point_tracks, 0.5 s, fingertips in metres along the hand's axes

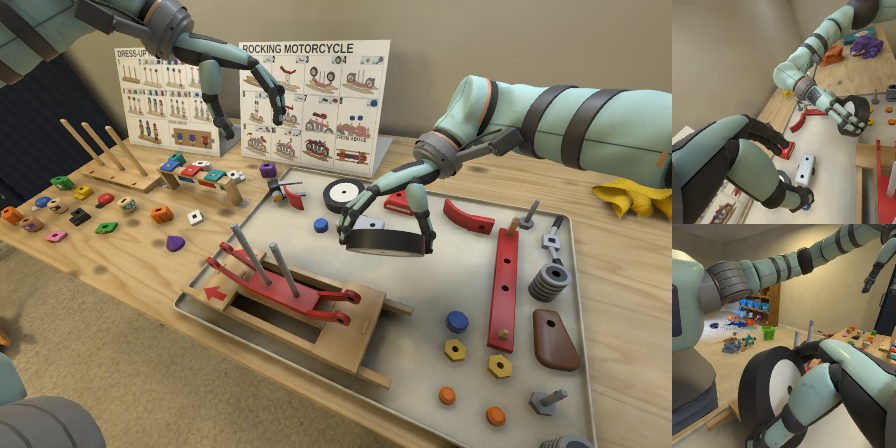R 66 25 357, -10 99 8, -100 -10 1, 81, tips 11 -11 101, 18 95 100, 3 95 102. L -110 -133 370, 24 85 46, -93 34 -15, 53, tips 13 -6 104, 17 -72 106, 3 -72 105. Base. Head 25 31. Camera 453, -13 -67 -73
0: (397.1, 147.7, 0.347)
1: (425.7, 246.8, 0.356)
2: (347.2, 239.1, 0.357)
3 thumb: (0.011, -0.011, 0.101)
4 index: (0.018, 0.095, 0.100)
5 middle: (0.003, 0.095, 0.102)
10: (211.5, 14.0, 0.315)
11: (224.7, 130.6, 0.364)
12: (278.0, 114.8, 0.376)
13 thumb: (0.013, -0.006, 0.104)
14 index: (0.017, -0.072, 0.106)
15 middle: (0.003, -0.072, 0.105)
base: (0.000, 0.000, 0.000)
head: (0.436, 0.539)

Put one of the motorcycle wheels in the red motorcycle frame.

0: (376.4, 179.7, 0.363)
1: (390.6, 279.4, 0.312)
2: (310.8, 256.6, 0.343)
3 thumb: (0.012, -0.001, 0.104)
4 index: (0.018, 0.089, 0.103)
5 middle: (0.004, 0.086, 0.104)
10: (211.8, 14.0, 0.315)
11: (224.8, 130.7, 0.364)
12: (278.3, 114.8, 0.376)
15 middle: (0.004, -0.072, 0.105)
